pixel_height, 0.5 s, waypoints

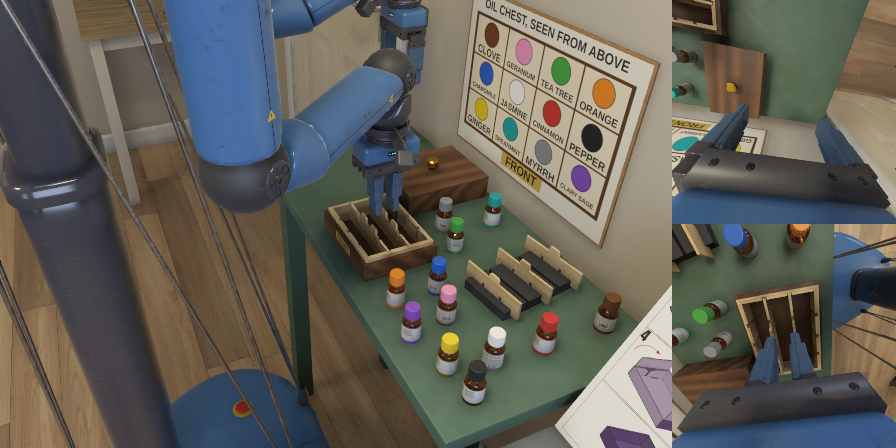R 72 558 819, 1 100 1, -92 1 -40, 20. L 120 446 1123, 0 100 0, -38 0 92, 94. Base. Camera 657, -1 59 81, 100 1 0

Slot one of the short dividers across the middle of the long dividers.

R507235093500488500500 L399068210 B500500500
